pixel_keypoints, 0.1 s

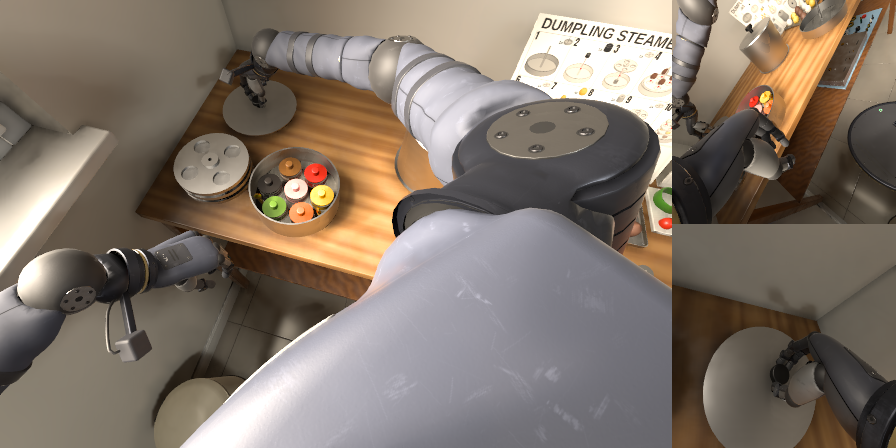R -215 -343 835, 0 42 91, -64 -70 32, 25, tips 15 26 124, 24 67 125, 5 66 125, -10 40 61, -21 40 55. L -209 96 537, 0 42 91, -77 58 -27, 6, tips 15 -32 124, 16 -62 126, 7 -44 74, -10 -40 66, -21 -39 59. Base. Head -45 65. Camera 1519, 0 -42 -91

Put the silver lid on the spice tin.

R406232439422301450416292445t503522493i498487496m500489496r500500497l500500498 L351547498375586498387573498t500499500i500501500m500500500r500500500l500500500 E501500
